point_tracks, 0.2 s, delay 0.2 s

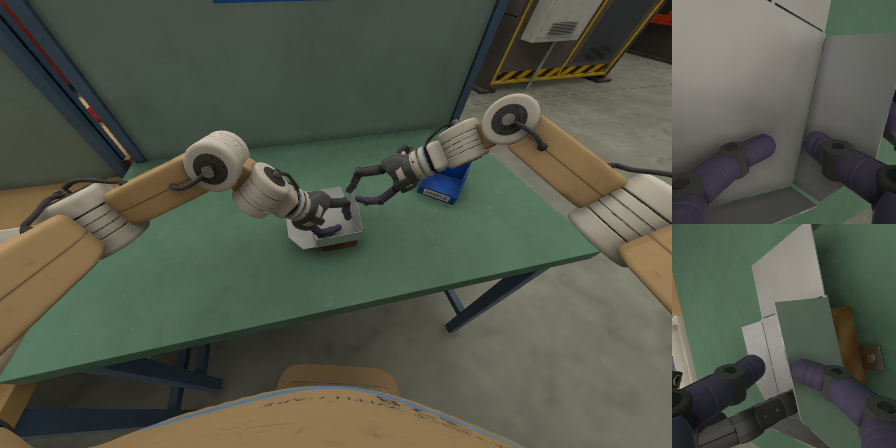R 50 -71 538, -75 30 59, 64 58 51, 17, tips 0 -21 146, 0 13 144. L 12 -3 545, 55 21 81, 64 -73 -25, 17, tips 0 21 146, 0 -13 145. Base. Head 3 50. Camera 478, 0 -64 -77
0: (401.8, 171.7, 0.467)
1: (351.1, 188.5, 0.529)
2: (360.1, 198.5, 0.547)
3: (0.000, -0.021, 0.146)
4: (0.000, 0.013, 0.144)
10: (307.9, 209.0, 0.448)
11: (345.0, 216.2, 0.540)
12: (335.1, 227.5, 0.549)
13: (0.000, 0.021, 0.146)
14: (0.000, -0.013, 0.145)
base: (0.000, 0.000, 0.000)
head: (0.052, 0.871)

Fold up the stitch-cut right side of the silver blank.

0: (403.2, 165.4, 0.444)
1: (351.6, 181.9, 0.514)
2: (360.8, 192.7, 0.530)
4: (0.000, 0.014, 0.145)
10: (300.8, 206.3, 0.439)
11: (346.3, 203.2, 0.525)
12: (324.4, 231.5, 0.547)
14: (0.000, -0.064, 0.147)
